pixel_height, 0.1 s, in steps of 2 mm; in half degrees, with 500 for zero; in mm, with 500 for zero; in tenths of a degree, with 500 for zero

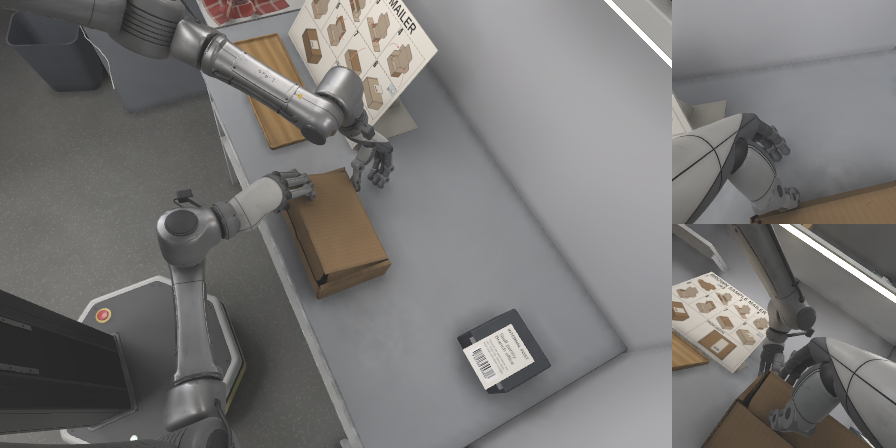R -15 709 384, 54 76 35, 64 -65 41, 41, tips 14 21 134, 25 79 135, 7 79 135, -11 79 131. L 151 773 459, -4 85 -53, -81 -34 -48, 47, tips 13 -19 134, 25 -83 135, 6 -83 135, -11 -83 131. Base. Camera 1622, 9 90 42, 100 -10 0

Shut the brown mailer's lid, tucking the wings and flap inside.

R289199451490500515492t501505499i500497500m500500500r500500500 L367183425500500500503t499503500i500501500m500500500r500500500
